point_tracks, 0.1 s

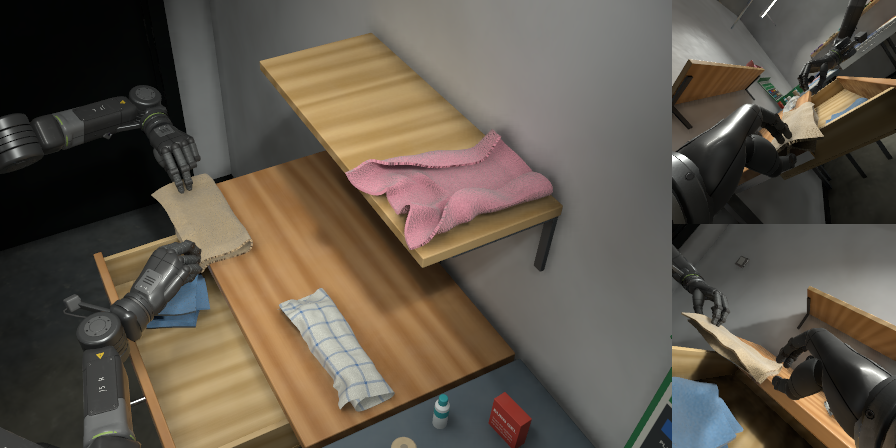R -264 75 1327, 42 -3 91, 30 -94 -17, 20, tips 15 30 124, 24 64 125, 6 64 125, -10 40 66, -22 39 60. L -319 -78 1537, 37 92 9, -39 7 92, 23, tips 15 -27 125, 24 -65 125, 7 -65 126, -10 -40 66, -21 -39 60. Base. Camera 1771, -1 -73 -68
0: (144.0, 270.7, 1.218)
1: (184.5, 275.2, 1.331)
2: (190.5, 254.7, 1.324)
3: (0.015, 0.030, 0.124)
4: (0.024, 0.064, 0.125)
5: (0.006, 0.064, 0.125)
6: (-0.010, 0.040, 0.066)
7: (-0.022, 0.039, 0.060)
10: (158.6, 131.0, 1.526)
11: (179.2, 186.3, 1.557)
12: (183.4, 184.0, 1.517)
13: (0.015, -0.027, 0.125)
14: (0.024, -0.065, 0.125)
15: (0.007, -0.065, 0.126)
16: (-0.010, -0.040, 0.066)
17: (-0.021, -0.039, 0.060)
base: (0.000, 0.000, 0.000)

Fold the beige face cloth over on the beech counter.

0: (143.8, 270.6, 1.218)
1: (184.4, 275.2, 1.331)
2: (190.4, 254.6, 1.324)
6: (-0.010, 0.040, 0.065)
7: (-0.021, 0.039, 0.060)
10: (159.0, 130.1, 1.522)
11: (179.6, 185.5, 1.548)
12: (183.0, 183.7, 1.517)
13: (0.015, -0.032, 0.125)
14: (0.024, -0.060, 0.125)
15: (0.007, -0.059, 0.126)
